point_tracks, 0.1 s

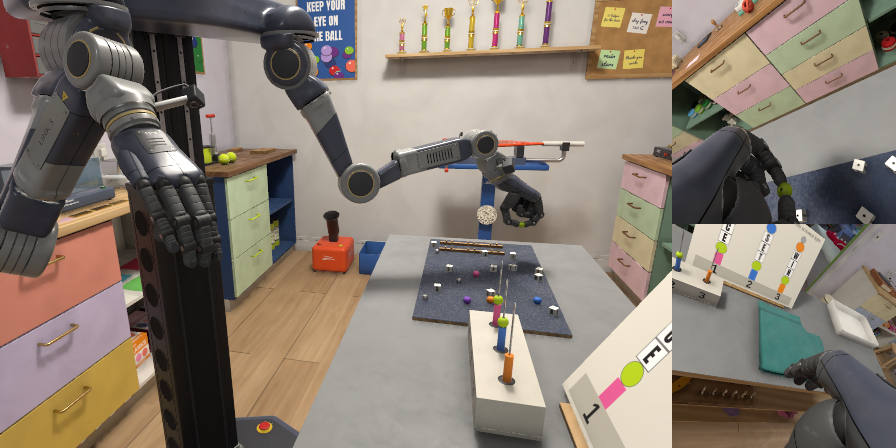R -185 21 527, 2 96 28, 75 17 -64, 96, tips 15 -12 123, 21 106 124, 4 106 125, -13 107 122, -28 104 102. L 457 10 1067, 2 96 28, -100 4 -5, 3, tips 17 -33 107, 18 -58 109, 7 -44 68, -10 -41 61, -22 -40 55. Base. Camera 412, -2 -96 -28
0: (171.1, 140.7, 0.493)
1: (159.4, 231.8, 0.564)
2: (210.0, 250.6, 0.490)
3: (0.015, -0.012, 0.123)
4: (0.021, 0.106, 0.124)
5: (0.004, 0.106, 0.125)
6: (-0.013, 0.107, 0.122)
7: (-0.028, 0.104, 0.102)
10: (524.8, 178.8, 1.034)
11: (515.4, 227.0, 1.067)
12: (524.5, 226.7, 1.068)
13: (0.017, -0.033, 0.107)
14: (0.018, -0.058, 0.109)
15: (0.007, -0.044, 0.068)
16: (-0.010, -0.041, 0.061)
17: (-0.022, -0.040, 0.055)
base: (0.000, 0.000, 0.000)

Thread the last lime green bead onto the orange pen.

0: (170.9, 140.6, 0.493)
1: (159.4, 231.7, 0.564)
2: (210.1, 250.6, 0.490)
10: (525.1, 176.4, 0.984)
11: (515.7, 227.1, 1.017)
12: (524.1, 226.8, 1.018)
13: (0.018, -0.035, 0.106)
14: (0.018, -0.055, 0.107)
15: (0.007, -0.044, 0.069)
16: (-0.011, -0.042, 0.060)
17: (-0.021, -0.040, 0.055)
